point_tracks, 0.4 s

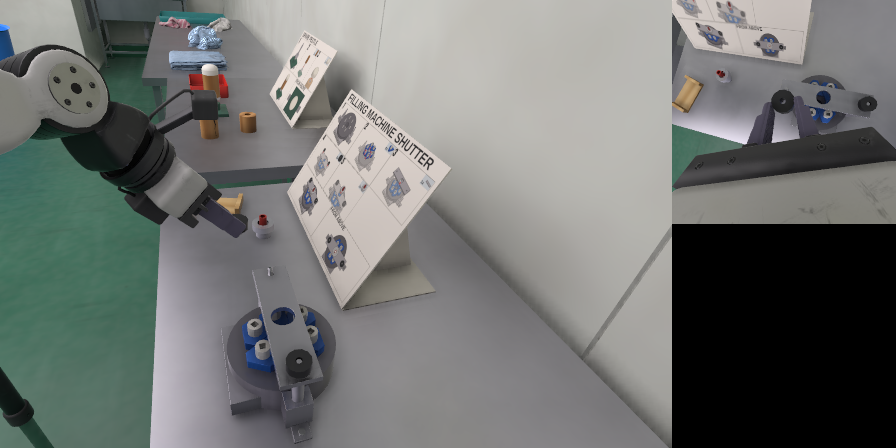R -139 -5 488, 40 44 80, 67 45 -59, 29. Base. Camera 503, 8 -83 -56
0: (150.7, 166.0, 0.392)
1: (215.8, 210.8, 0.502)
2: (235.2, 227.7, 0.474)
base: (0.000, 0.000, 0.000)

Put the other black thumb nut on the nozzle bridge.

0: (192.0, 192.7, 0.452)
1: (254.1, 232.1, 0.548)
2: (260.3, 239.5, 0.535)
